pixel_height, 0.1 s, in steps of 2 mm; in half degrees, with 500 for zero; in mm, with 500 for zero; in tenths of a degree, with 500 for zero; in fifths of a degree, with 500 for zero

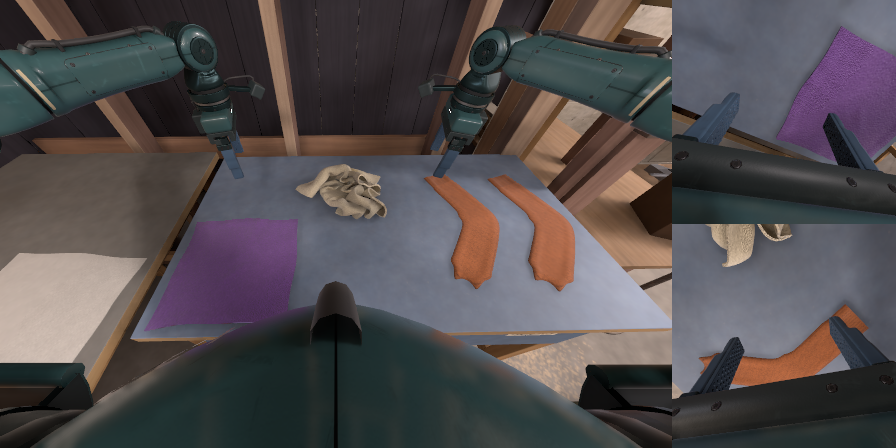R 241 305 459, -10 99 5, 19 -3 98, 96. L -228 302 448, 2 100 0, 27 0 -96, 94. Base. Head 0 50. Camera 1244, 0 77 64, 100 0 0

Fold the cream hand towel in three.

R419154461508524515464 L256159462504464496464 B500500500
